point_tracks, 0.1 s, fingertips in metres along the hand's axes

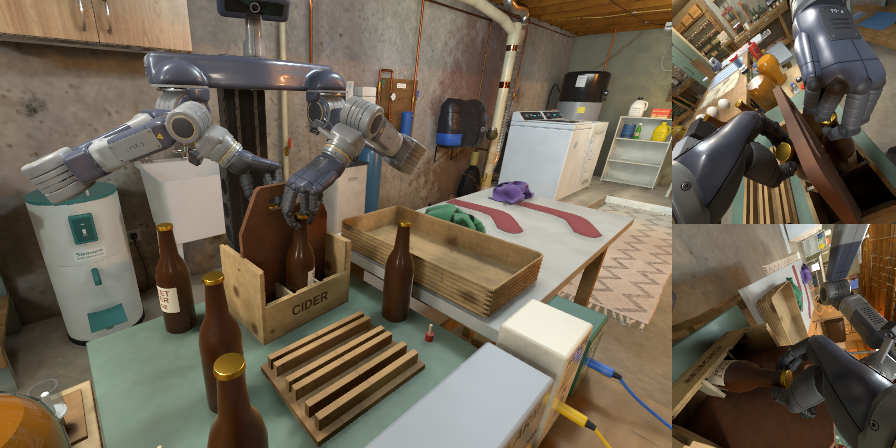R -137 -29 723, 35 94 0, 72 -27 64, 20, tips 15 27 124, 24 63 125, 6 59 125, -10 43 56, -22 42 51. L -70 -8 674, -14 90 41, 73 -19 66, 20, tips 15 -28 124, 23 -63 126, 6 -63 125, -10 -43 56, -22 -42 50. Base. Camera 463, 3 -93 -36
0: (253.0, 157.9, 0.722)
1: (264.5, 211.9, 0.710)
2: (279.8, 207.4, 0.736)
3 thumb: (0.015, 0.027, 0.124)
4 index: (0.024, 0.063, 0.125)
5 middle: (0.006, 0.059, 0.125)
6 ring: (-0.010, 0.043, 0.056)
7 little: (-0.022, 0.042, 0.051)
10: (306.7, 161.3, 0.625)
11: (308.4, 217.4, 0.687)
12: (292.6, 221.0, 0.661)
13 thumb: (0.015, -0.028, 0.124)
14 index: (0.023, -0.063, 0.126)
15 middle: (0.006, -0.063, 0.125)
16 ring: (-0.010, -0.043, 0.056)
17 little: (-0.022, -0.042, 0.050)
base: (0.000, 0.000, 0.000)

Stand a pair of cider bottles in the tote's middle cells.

0: (255.4, 158.8, 0.725)
1: (269.6, 211.8, 0.718)
2: (278.9, 209.1, 0.733)
3 thumb: (0.017, 0.051, 0.116)
4 index: (0.022, 0.049, 0.120)
5 middle: (0.006, 0.050, 0.120)
6 ring: (-0.011, 0.043, 0.056)
10: (304.2, 162.0, 0.625)
11: (303.5, 218.7, 0.682)
12: (293.6, 221.0, 0.665)
13 thumb: (0.018, -0.051, 0.116)
14 index: (0.021, -0.050, 0.121)
15 middle: (0.006, -0.052, 0.120)
16 ring: (-0.010, -0.044, 0.055)
